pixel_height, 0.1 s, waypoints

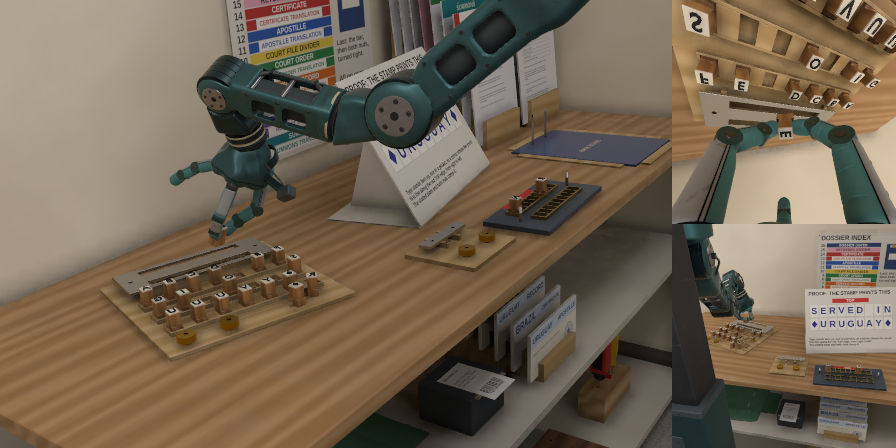R -218 419 1203, -46 88 13, -83 -37 -41, 80, tips 0 -14 152, 16 9 151, -98 57 135. Base. Camera 519, -3 34 94, 100 8 0

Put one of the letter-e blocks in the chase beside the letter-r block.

R219208122472559534485t500505498i493496497m499500499 B500500500
